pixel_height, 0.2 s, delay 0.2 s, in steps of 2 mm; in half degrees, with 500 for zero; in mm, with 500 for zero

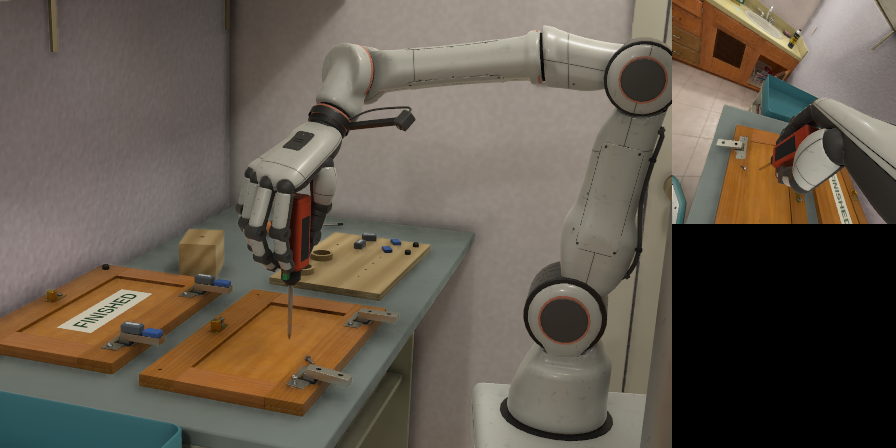R -47 413 1327, -3 100 -3, -67 -4 -74, 35, tips 9 38 175, 30 90 178, 7 99 179, -17 87 173, -39 90 155. Camera 1391, 1 26 96, 100 -3 0

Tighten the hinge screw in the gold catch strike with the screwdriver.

R248240489501547500485t507535489i499481493m500484494
